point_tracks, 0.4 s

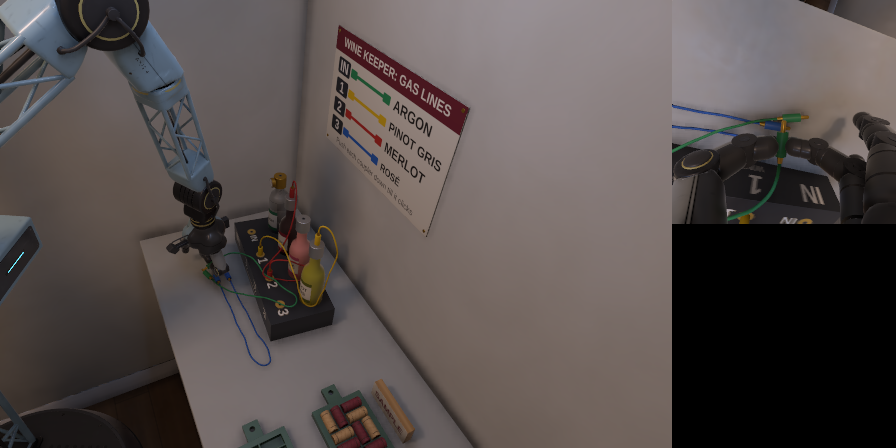R -345 111 1192, -10 67 73, -64 -61 47, 6, tips 0 -18 157, 30 93 177, 0 11 160, -30 99 175. Base. Camera 942, 12 -76 -64
0: (205.2, 234.9, 1.104)
1: (212.8, 266.3, 1.186)
2: (208.0, 260.2, 1.198)
3: (0.000, -0.018, 0.157)
4: (0.030, 0.093, 0.177)
5: (0.000, 0.011, 0.160)
6: (-0.030, 0.099, 0.175)
base: (0.000, 0.000, 0.000)

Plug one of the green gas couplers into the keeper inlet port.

0: (206.4, 223.3, 1.101)
1: (229.8, 242.0, 1.204)
2: (225.7, 237.7, 1.213)
3: (0.000, -0.006, 0.150)
4: (0.030, 0.094, 0.177)
5: (0.000, -0.010, 0.146)
6: (-0.030, 0.094, 0.177)
